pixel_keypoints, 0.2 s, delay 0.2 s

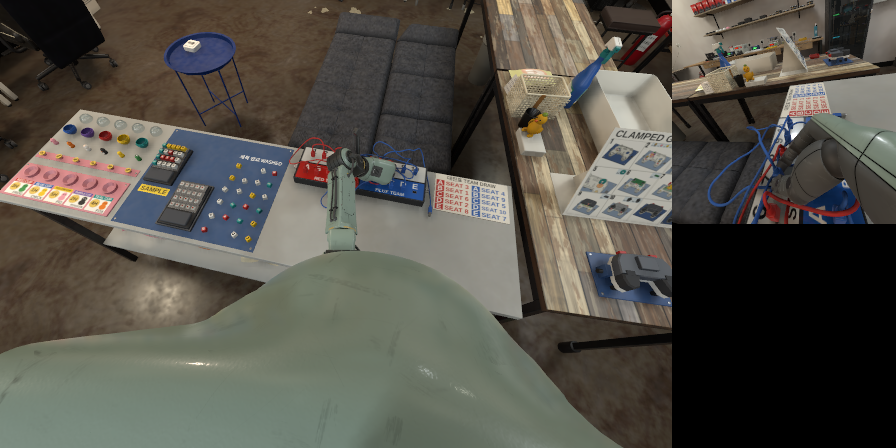R 170 -219 1005, 14 -27 95, 94 34 -4, 2, tips 19 39 149, 22 66 151, 8 54 75, -13 52 68. Base. Camera 848, 0 -47 -88

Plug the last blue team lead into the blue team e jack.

R544415501543411501545412501t503522492i503478491m500500500r500500500 B500500500
